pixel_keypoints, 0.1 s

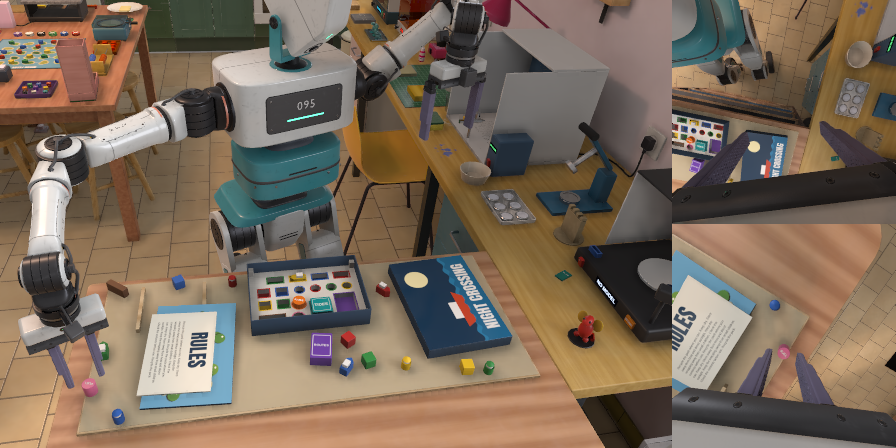R -474 282 1016, -4 79 61, -85 29 -44, 43. L 267 -231 1299, -5 79 61, 86 -28 43, 128. Base. Camera 931, 5 -79 -61

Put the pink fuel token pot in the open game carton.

R233659500267712500232733499 L618285500 B500500500
